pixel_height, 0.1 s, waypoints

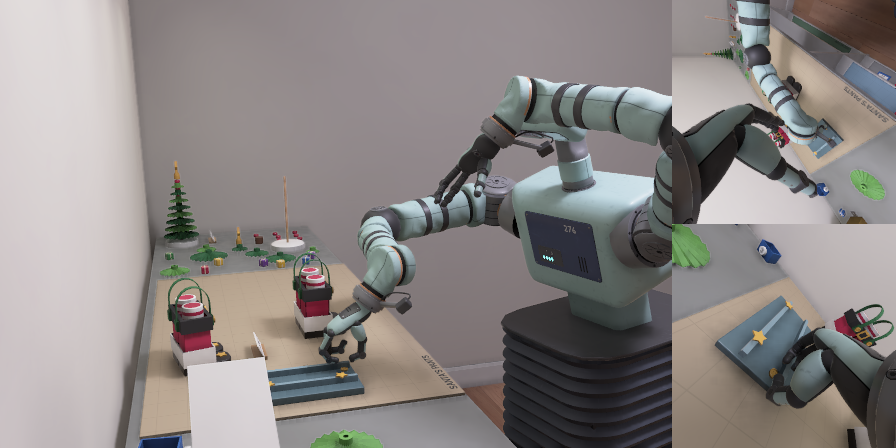R -3 506 1180, -2 100 0, -97 -2 -23, 10, tips 14 23 90, 15 54 91, 5 37 62. L 212 202 1188, -44 74 -51, 48 -28 -83, 81, tips 13 11 103, 18 -88 105, 3 -90 105. Base. Camera 539, -1 20 98, 100 3 0

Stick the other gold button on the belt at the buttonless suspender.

R342362034498500500500t500501500i499502501m500500501 L428201337527481486500t500500501i500498500m500500500 B500500501
